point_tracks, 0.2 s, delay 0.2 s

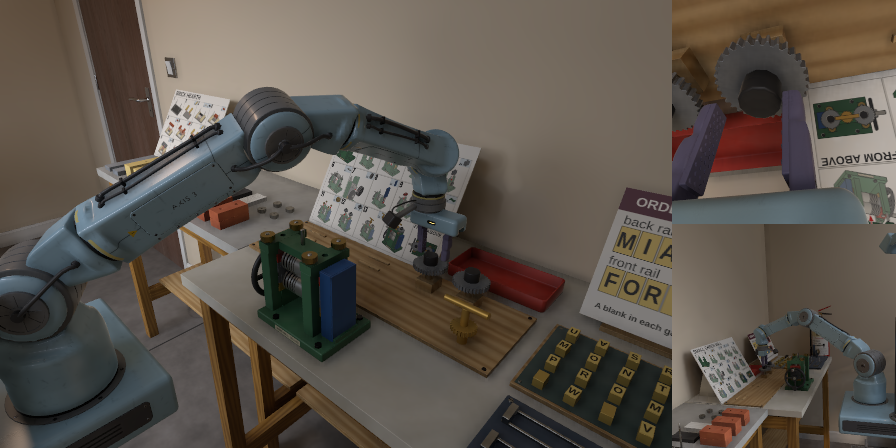R 183 47 888, 2 91 42, -71 -28 64, 44. Base. Camera 1369, -1 -91 -42
0: (427.7, 191.1, 0.838)
1: (436.8, 250.6, 0.868)
2: (410.8, 240.8, 0.909)
base: (0.000, 0.000, 0.000)

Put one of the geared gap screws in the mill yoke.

0: (428.6, 198.8, 0.843)
1: (437.9, 257.6, 0.874)
2: (412.0, 247.5, 0.914)
